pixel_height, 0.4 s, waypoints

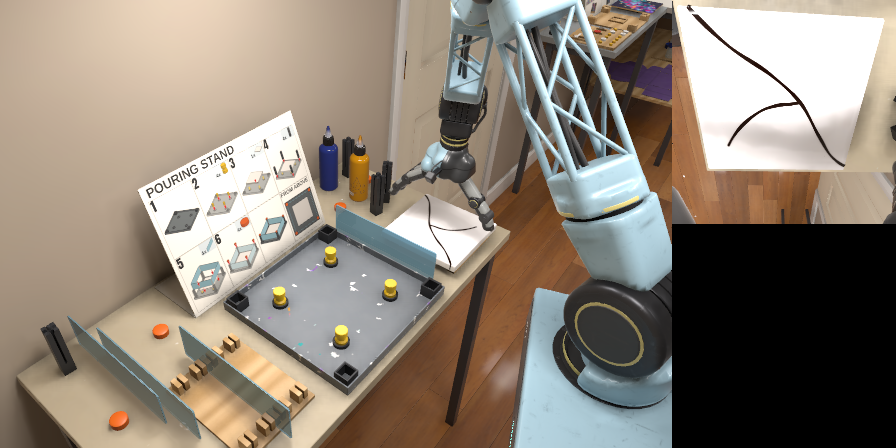R 249 801 1071, -3 100 2, -77 -4 64, 152, tips 0 -120 156, 30 118 160, 0 118 161, -30 118 160. Base. Camera 897, 0 62 78, 100 0 0

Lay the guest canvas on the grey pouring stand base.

R440213077501500500500t500500501i500500500m500501499r500501500 B500500500
